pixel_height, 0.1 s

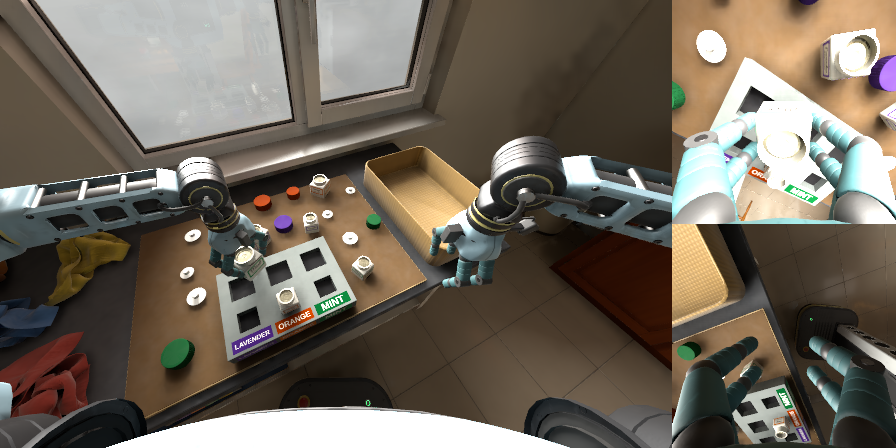R 223 390 214, 0 100 0, 9 0 -100, 53, tips 19 -35 131, 19 34 131, -19 34 131, -19 -34 131. L -209 456 266, -1 100 -1, 53 1 85, 50, tips 19 32 130, 19 -34 131, -19 -34 131, -19 33 131. Base. Head 0 51. Camera 582, 0 78 63, 100 0 0

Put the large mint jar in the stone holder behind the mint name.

R450264192500500500501i500500500m500501500r500499500 L281250122501532499485t500484496i500524494m500524494r500475493 B500500500
